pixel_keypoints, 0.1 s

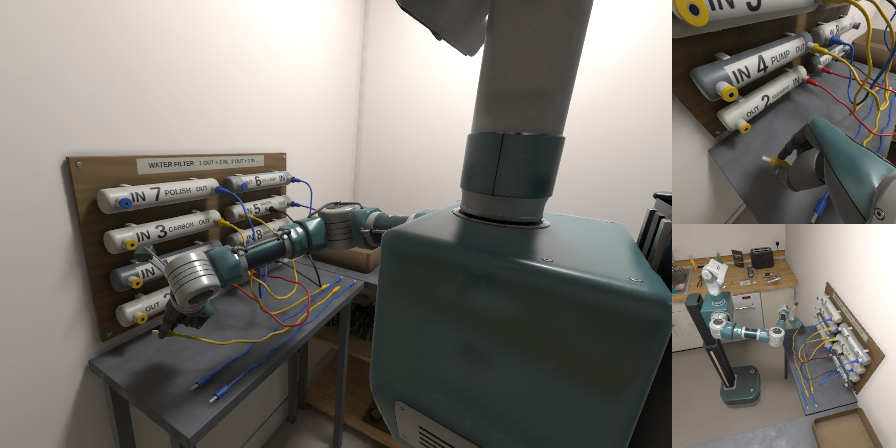R -356 225 644, -58 80 16, 9 -13 99, 2, tips 16 35 125, 16 59 126, 7 45 63, -11 43 56, -22 42 51. Base. Camera 505, 5 -96 -27

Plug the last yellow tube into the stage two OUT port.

R357592499327656514333652504t501510497i502489496m500500500r500500500l501500500 B500500500
